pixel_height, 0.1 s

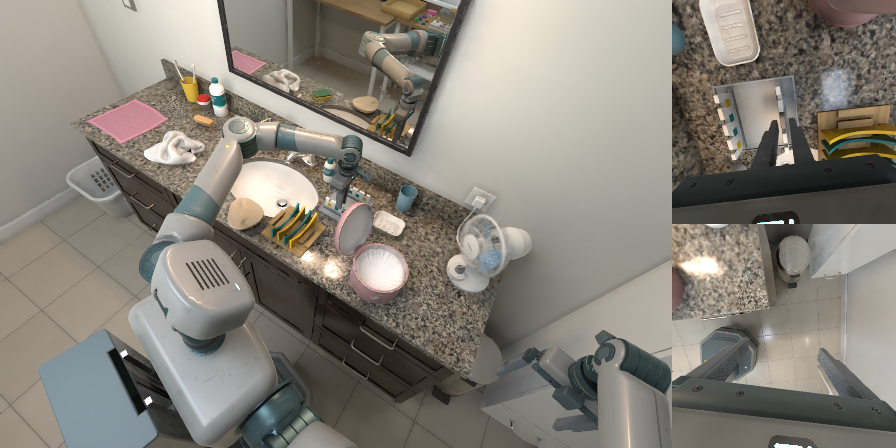R 503 731 113, 0 100 0, 67 0 -74, 128. L 112 902 783, -1 100 0, -52 0 -85, 20. Base. Camera 984, 8 80 60, 99 -10 0

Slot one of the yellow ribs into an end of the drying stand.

R529396253 L336201105500476499500 B500500500
